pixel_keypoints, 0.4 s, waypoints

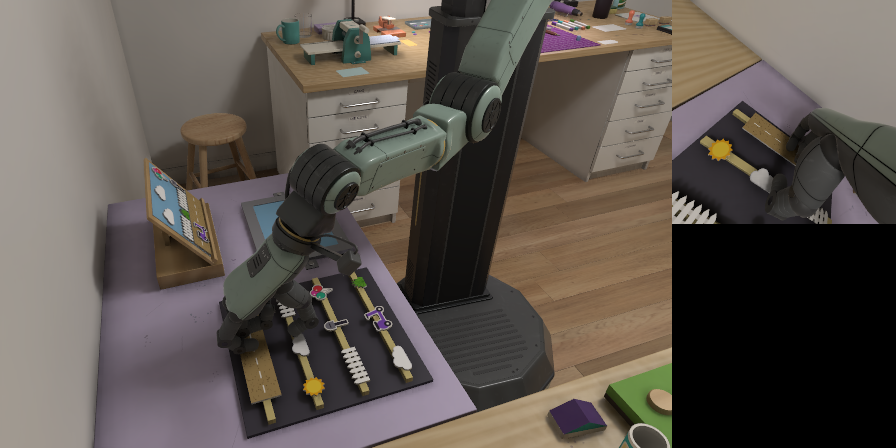R -89 170 724, 14 77 62, -94 31 -17, 26, tips 22 25 129, 22 88 130, 8 52 90, -13 48 80. Base. Camera 577, -1 -81 -59

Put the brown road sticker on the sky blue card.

R420590504455666504422684503t500499500i500500500m500500500r500500500 B500500500
